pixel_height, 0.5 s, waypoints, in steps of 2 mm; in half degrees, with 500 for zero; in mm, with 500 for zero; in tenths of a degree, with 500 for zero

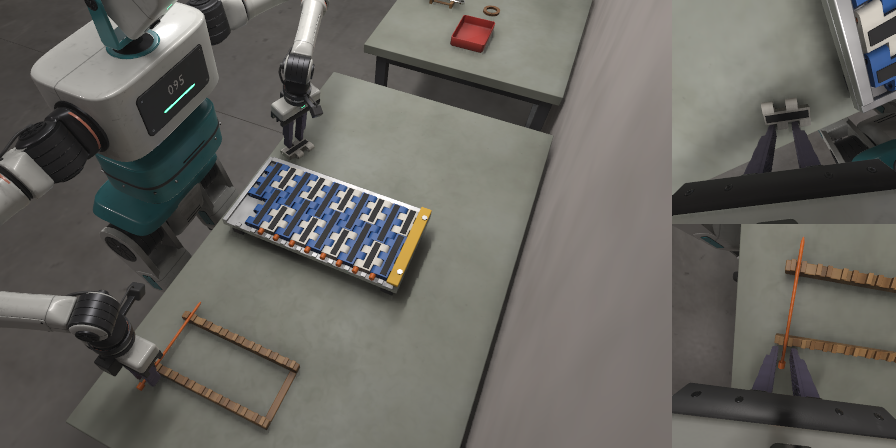R -375 947 331, 0 100 0, 91 0 -42, 22. L -122 954 998, -12 98 12, -71 0 -70, 29. Base. Camera 1827, 0 80 59, 100 0 0

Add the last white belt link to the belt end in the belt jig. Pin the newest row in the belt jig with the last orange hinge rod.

R146374439500500499478 L293139435500500500471 B500500500
